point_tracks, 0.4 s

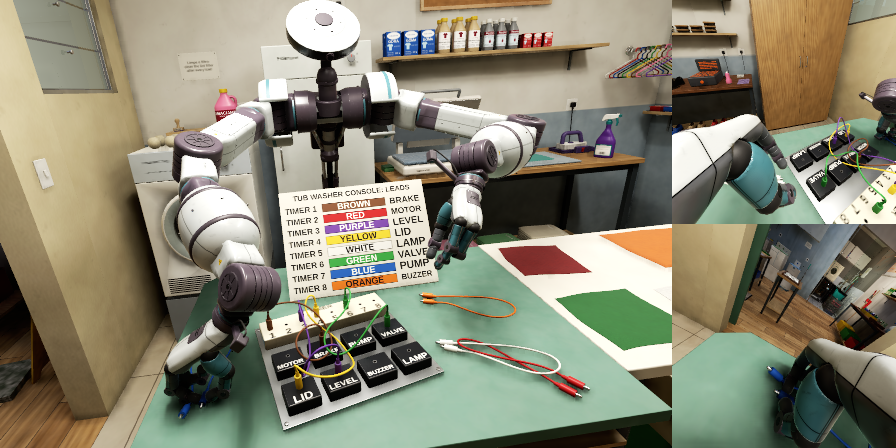R -249 333 691, 7 93 35, -100 7 1, 0, tips 24 42 133, 27 69 136, 9 54 84. L 220 71 797, -44 86 25, -11 -33 94, 14, tips 22 -34 153, 23 -82 155, 9 -54 92. Base. Camera 536, -7 -93 -35
0: (190.1, 347.3, 0.648)
1: (208.4, 398.5, 0.691)
2: (197.9, 399.2, 0.691)
3: (0.024, 0.042, 0.133)
4: (0.027, 0.069, 0.136)
5: (0.009, 0.054, 0.084)
10: (464.9, 207.3, 0.766)
11: (433.1, 252.2, 0.813)
12: (438.9, 258.7, 0.781)
13: (0.022, -0.034, 0.153)
14: (0.023, -0.082, 0.155)
15: (0.009, -0.054, 0.092)
base: (0.000, 0.000, 0.000)

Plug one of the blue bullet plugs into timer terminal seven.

0: (190.1, 347.7, 0.648)
1: (208.7, 398.9, 0.691)
2: (197.9, 399.6, 0.691)
3: (0.024, 0.046, 0.132)
4: (0.027, 0.066, 0.134)
5: (0.009, 0.054, 0.079)
10: (452.8, 206.2, 0.762)
11: (420.3, 250.3, 0.810)
12: (424.9, 256.8, 0.778)
14: (0.023, -0.083, 0.155)
15: (0.009, -0.054, 0.093)
